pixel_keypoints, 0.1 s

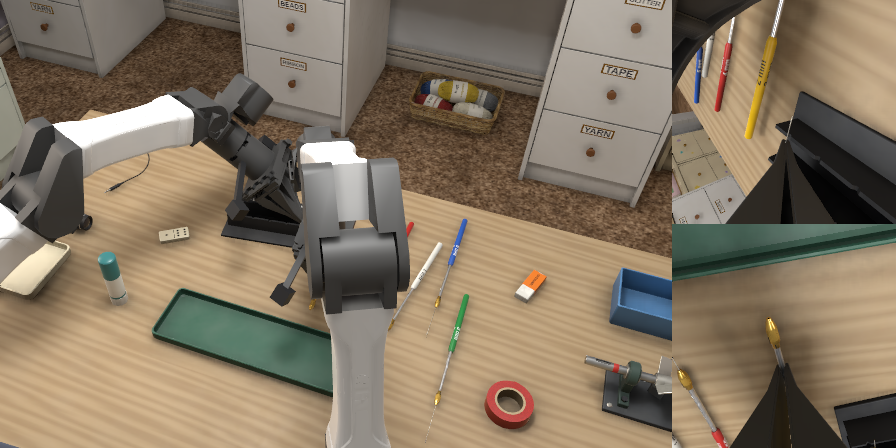R -25 90 1058, 3 54 84, -96 -23 18, 3. L -61 -11 1131, 71 56 43, -68 41 61, 0. Camera 1642, 2 -70 -71

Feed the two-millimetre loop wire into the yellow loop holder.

R481505485491570488480565487 L390412484445481486453473486
